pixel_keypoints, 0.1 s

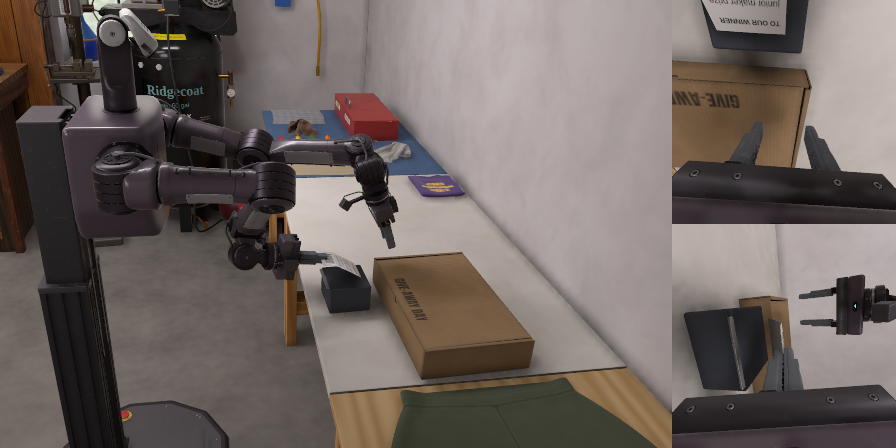R -37 89 1572, 93 6 37, 21 -90 -39, 0. L 142 40 1641, 27 84 47, -18 -44 88, 50. Base. Camera 902, 4 -90 -43

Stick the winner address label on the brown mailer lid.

R444540495487547494489539496 L541464500 B500500500
